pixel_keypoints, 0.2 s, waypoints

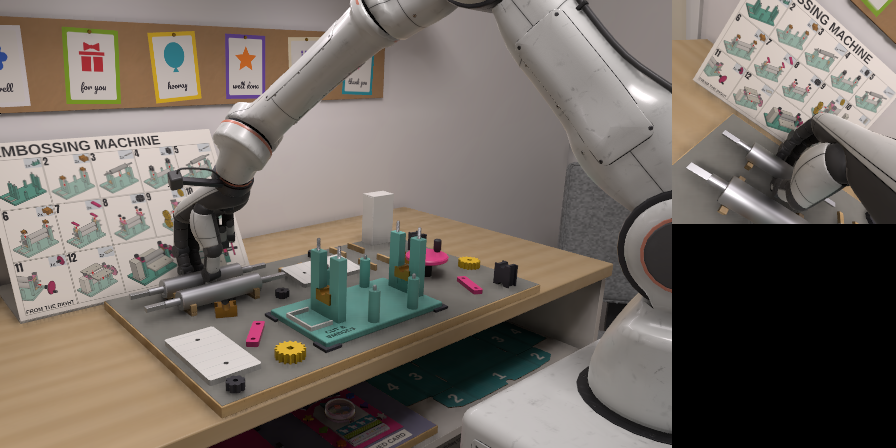R -231 96 1046, -1 97 25, -63 -20 75, 23, tips 21 45 176, 34 89 178, 9 89 177, -14 58 84, -30 58 76. Base. Camera 415, 2 -96 -27

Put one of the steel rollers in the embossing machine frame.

R363474498370578504363571493t503530489i497485495m499487495r499501497l500501498 B500500500
